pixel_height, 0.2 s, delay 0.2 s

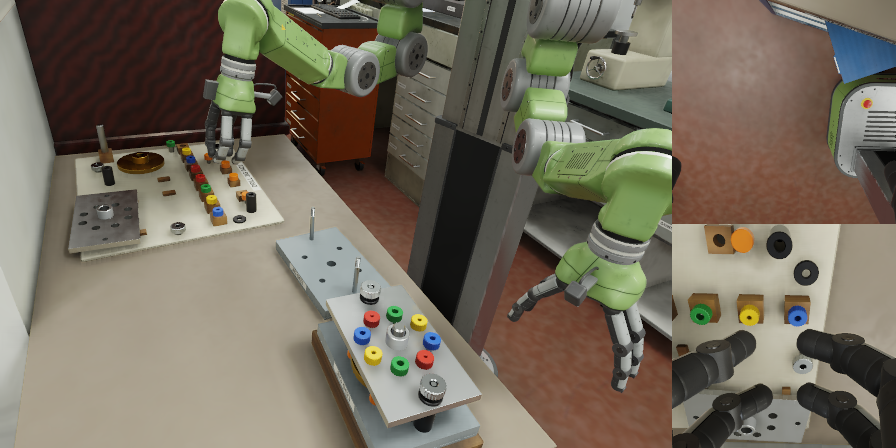R -189 375 817, -19 98 -11, 49 -1 -87, 23, tips 18 -23 145, 18 15 145, -18 15 145, -18 -15 145. L 351 447 449, 0 100 0, -64 0 77, 126, tips 18 74 147, 18 -74 147, -18 -74 147, -18 74 147. Base. Camera 520, 4 53 84, 100 -7 0

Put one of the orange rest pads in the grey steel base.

R223149130498506506505t500501501i500507502m500507502r500493502 L569338073 B500500500
